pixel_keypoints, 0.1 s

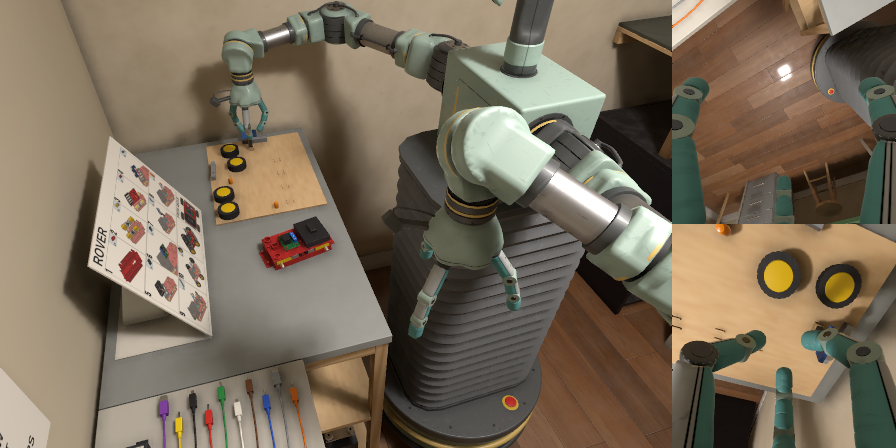R -252 -277 1390, 1 75 66, -7 -65 75, 40, tips 0 -28 147, 24 14 146, -24 14 146. L 160 94 656, 2 74 67, -29 -63 72, 142, tips 0 82 147, 71 -41 147, -71 -41 147. Base. Camera 825, -2 -74 -67

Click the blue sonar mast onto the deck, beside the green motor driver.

R404290533411352535410340528t500500500i500500500m500500500 L627504500 B500500500
